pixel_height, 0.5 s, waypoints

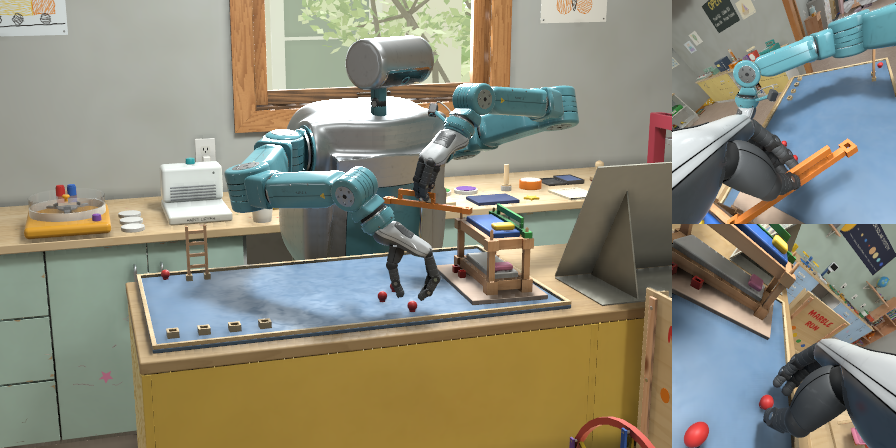R 134 542 1679, 0 100 0, 97 0 -23, 26, tips 14 26 124, 24 68 126, 6 68 125. L 179 404 1915, -21 97 15, 51 -3 86, 1, tips 15 -38 124, 24 -55 125, 6 -54 126. Base. Camera 591, 0 24 97, 100 1 0

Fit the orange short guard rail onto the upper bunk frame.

R410290048500500500501t500500500i500500500m500500500 L440187202501417499499t501487496i499507497m500506497 B500500500
